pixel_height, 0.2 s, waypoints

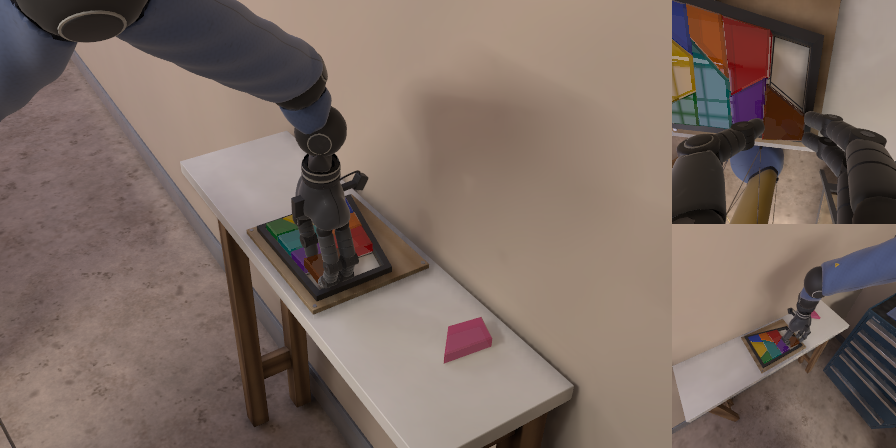R -47 765 970, -4 100 9, 50 10 -86, 49, tips 0 -37 176, 15 35 178, -15 35 178. Base. Camera 820, -2 58 82, 100 3 0

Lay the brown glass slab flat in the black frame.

R321262052500500500485t500523493i500482495m500482495 B500500500
